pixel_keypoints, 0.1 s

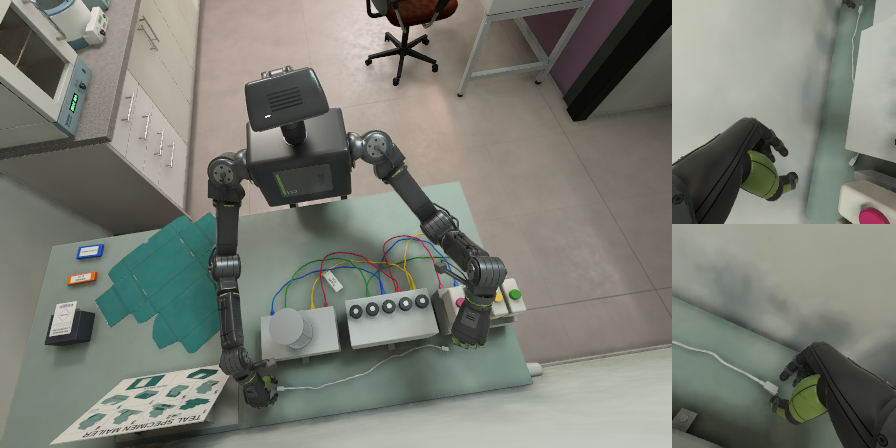R -199 538 1025, 32 30 90, 10 94 -34, 13, tips 15 27 124, 15 67 126, 7 43 74, -10 40 66, -21 39 59. L 341 289 825, 38 54 76, 52 -80 30, 14, tips 15 -27 124, 16 -67 125, 7 -44 74, -10 -40 66, -21 -39 60. Base. Camera 1175, -7 -42 -91

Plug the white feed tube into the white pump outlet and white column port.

R423754513442735511443752511t500500500i500500500m500500500l500500500 L625642500630654500625671500t500500500i500500500m500500500r500500500l500500500 B500500500
